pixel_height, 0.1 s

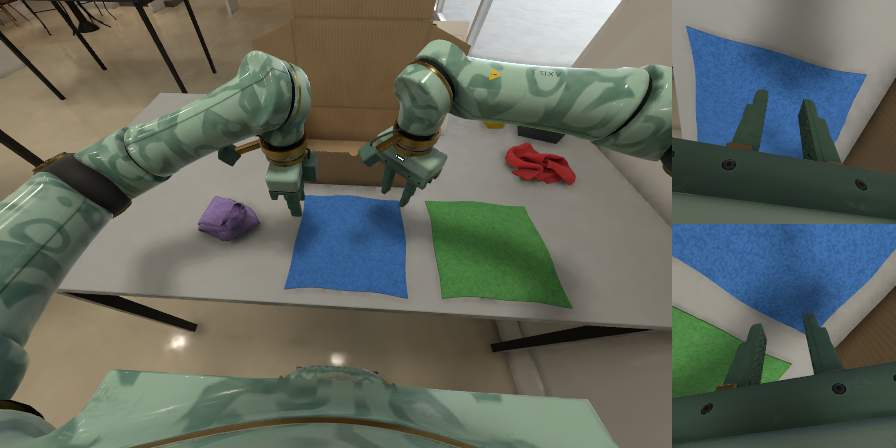R 123 349 308, 0 100 1, -66 0 75, 37. L -76 350 285, 0 100 0, 6 0 100, 31. Base. Head 3 56. Camera 473, 0 83 56, 100 0 0

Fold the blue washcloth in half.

R395194124500504500500 L297203123 B500500500
